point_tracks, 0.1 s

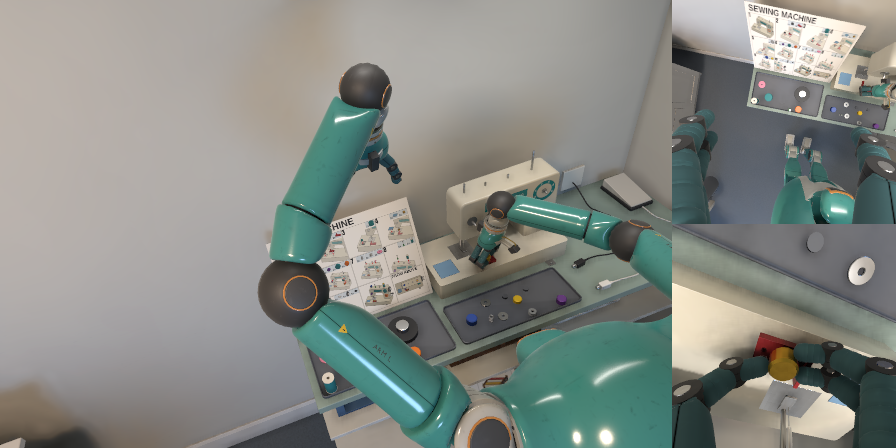R 437 102 1396, 7 64 76, -73 55 -40, 21, tips 0 -21 130, 12 16 130, -12 17 131. L 46 -58 870, 2 57 82, 89 -39 25, 126, tips 0 75 145, 12 -74 147, -12 -74 147. Base. Camera 1136, -17 -74 -65
0: (492.0, 232.2, 1.305)
1: (488.7, 254.0, 1.405)
2: (480.3, 262.1, 1.388)
3: (0.000, -0.021, 0.130)
4: (0.012, 0.016, 0.130)
5: (-0.012, 0.017, 0.131)
10: (362.0, 144.9, 0.771)
11: (394.5, 176.5, 0.888)
12: (324.2, 206.3, 0.852)
13: (0.000, 0.075, 0.145)
14: (0.012, -0.074, 0.147)
15: (-0.012, -0.074, 0.147)
base: (0.000, 0.000, 0.000)

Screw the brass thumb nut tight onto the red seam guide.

0: (493.6, 230.2, 1.309)
1: (485.5, 253.1, 1.409)
2: (483.4, 263.3, 1.383)
4: (0.012, 0.017, 0.130)
5: (-0.012, 0.018, 0.130)
10: (362.0, 145.0, 0.771)
11: (394.5, 176.6, 0.888)
12: (324.3, 206.4, 0.852)
